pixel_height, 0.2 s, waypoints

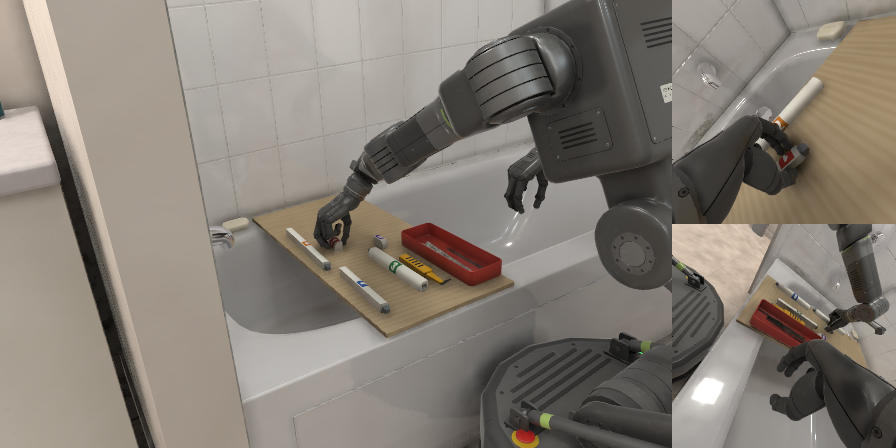R 423 546 1259, 0 100 0, -94 0 -33, 34, tips 15 22 124, 24 71 125, 6 71 125, -10 40 66, -21 39 59. L -54 629 1308, 0 100 -1, 98 0 20, 27, tips 15 -25 124, 24 -69 125, 6 -67 125, -10 -40 66, -21 -39 60. Base. Camera 660, -3 41 91, 100 8 0

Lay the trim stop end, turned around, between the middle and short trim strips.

R527204114500500500501t500500500i500499500m500500500l499500499 L334242027500500500493t500497500i500504500m500505500r500500500l500500500
